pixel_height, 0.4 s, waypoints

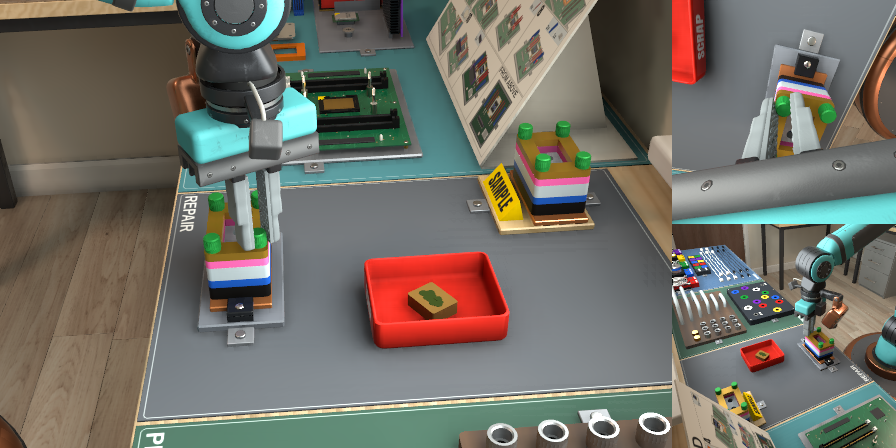R -85 422 641, 0 100 -1, -87 0 -49, 14. Camera 506, -2 55 84, 100 3 0

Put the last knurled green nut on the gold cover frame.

R257231082500619499486
